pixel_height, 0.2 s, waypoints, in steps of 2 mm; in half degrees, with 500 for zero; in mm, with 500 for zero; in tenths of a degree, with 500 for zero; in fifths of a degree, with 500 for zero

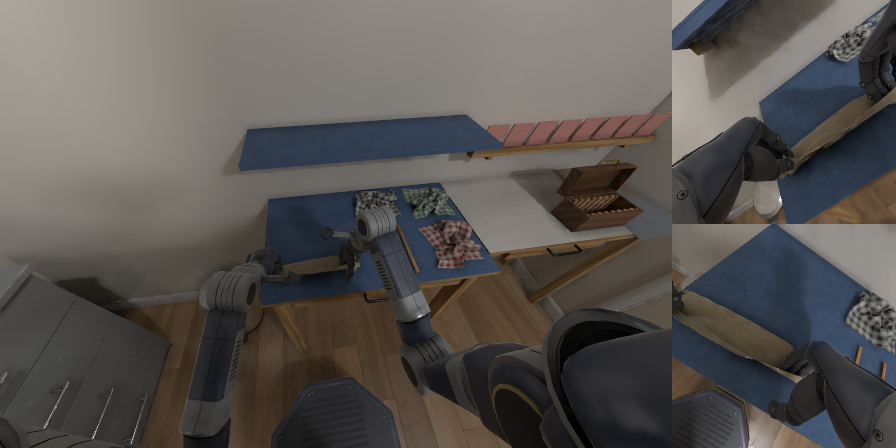R 30 597 339, -10 91 -41, -19 39 90, 47, tips 15 16 124, 21 78 125, 4 78 125, -12 79 122, -28 81 110. L -165 572 317, 7 99 14, 8 14 -99, 0, tips 15 -42 125, 22 -55 127, 4 -48 126, -13 -47 121, -28 -49 109. Base. Head -9 49. Camera 1442, 0 75 66, 100 0 0

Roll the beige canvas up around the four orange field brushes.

R345269423500500500498t500502500i500497500m500498500r500498500l500499500 L277271435t501483494i499512496m501506496r500500500l501499500 B500500500 E499500
